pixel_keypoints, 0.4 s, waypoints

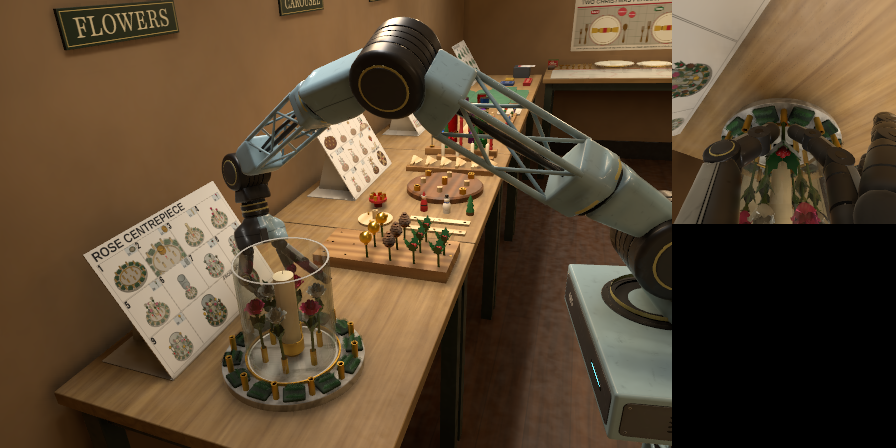R -141 152 1165, 19 97 12, 94 -22 27, 9, tips 0 -18 176, 30 117 163, 0 15 179, -30 119 162. Camera 692, -7 -91 -41

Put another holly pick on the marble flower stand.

R434489522435569521453563524t500493499i500506494m500507499r500505496
